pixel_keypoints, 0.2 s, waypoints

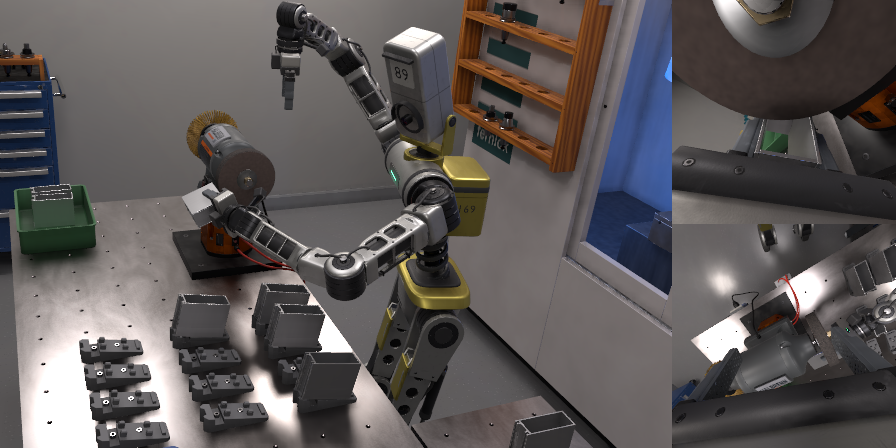R -125 -322 1896, -8 90 42, 12 43 -90, 110. L -319 -57 1896, -57 -31 76, 28 80 54, 44. Base. Camera 1010, 8 -90 -42

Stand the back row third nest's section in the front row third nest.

R455241500450301500454321500 L400482497383473496376447499 B500500500
